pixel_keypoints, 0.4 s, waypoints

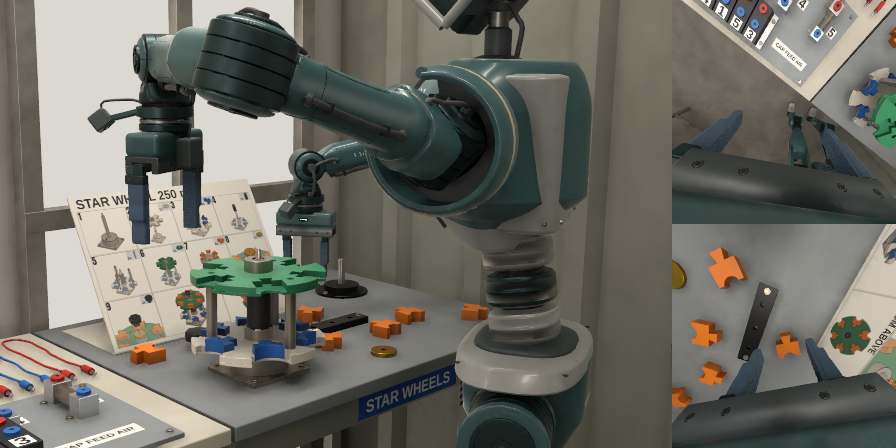R -59 92 1796, -1 98 18, -98 -4 17, 59. L -214 3 1160, -1 98 18, 36 -16 92, 110. Base. Camera 527, 1 -98 -18

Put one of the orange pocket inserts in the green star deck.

R476509525494598525456594525 L330361500 B500500500
